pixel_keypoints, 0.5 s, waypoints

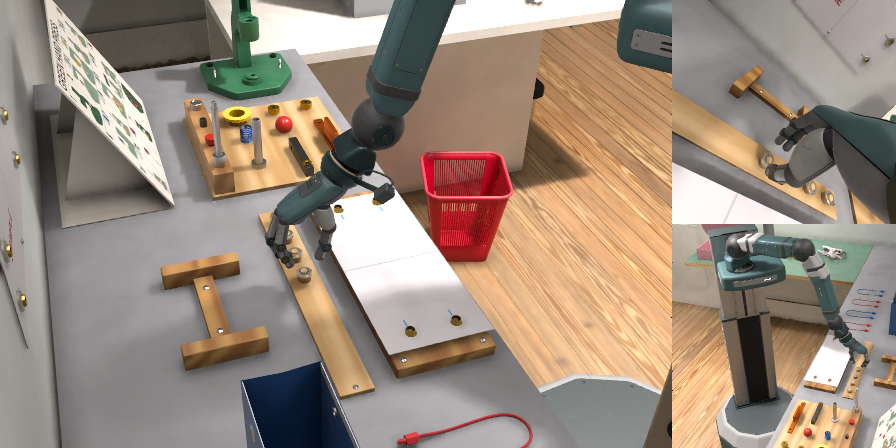R -49 47 1250, 0 81 59, -98 11 -15, 32, tips 15 24 124, 24 70 126, 6 71 125. Base. Camera 811, 0 -81 -59

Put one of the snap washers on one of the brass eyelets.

R466470514483563513454568514t499500500m500499500 B500500500
